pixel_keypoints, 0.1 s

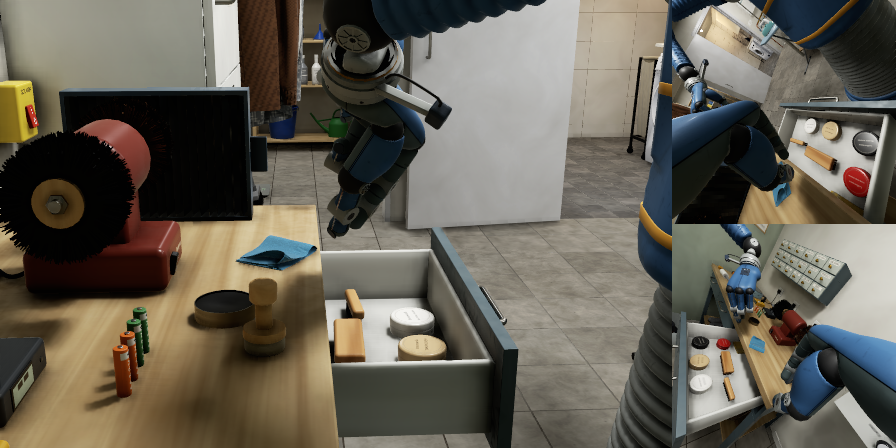R 40 -203 1331, -16 98 13, -65 -1 -76, 18, tips 26 44 198, 28 106 200, 11 70 119, -19 65 106. L 18 -11 977, -37 80 47, -50 25 -83, 3, tips 26 -54 198, 29 -96 200, 11 -70 120, -19 -64 107. Camera 1241, 0 -96 -29

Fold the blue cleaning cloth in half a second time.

R543223541539323540524318539t500500500i500500500m500500500r500500500 L549370500507491498518482502t500500500i500500500m500500500r500500500
